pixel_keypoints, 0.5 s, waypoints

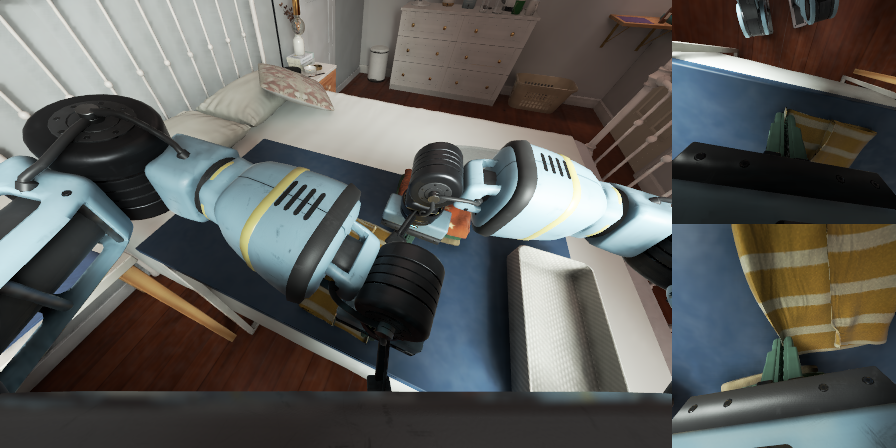R 148 41 499, 2 54 84, -90 -35 24, 3. L 58 185 385, -2 58 81, -91 -34 23, 3. Base. Head 0 52. Camera 1230, 0 -62 -78

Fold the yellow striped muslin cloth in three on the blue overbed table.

R576468484571523479557516485 L537620481522648483538659476 B500500500
